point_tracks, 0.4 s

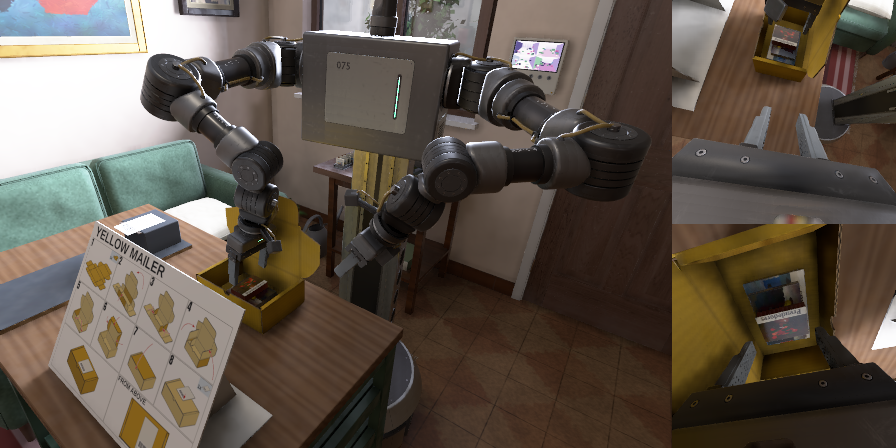R -209 111 950, -20 81 55, -57 36 -74, 84. L 23 81 787, -51 55 66, 57 -35 74, 36. Base. Camera 629, 4 -89 -46
0: (252.1, 229.2, 0.884)
1: (263.0, 260.3, 0.988)
2: (231.1, 279.4, 0.912)
10: (382.5, 231.4, 0.708)
11: (354.3, 258.1, 0.808)
12: (338.7, 270.3, 0.766)
base: (0.000, 0.000, 0.000)

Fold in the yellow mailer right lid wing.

0: (251.3, 215.5, 0.868)
1: (262.4, 248.5, 0.972)
2: (229.9, 267.0, 0.896)
10: (384.0, 213.9, 0.692)
11: (355.1, 243.4, 0.792)
12: (339.2, 255.1, 0.750)
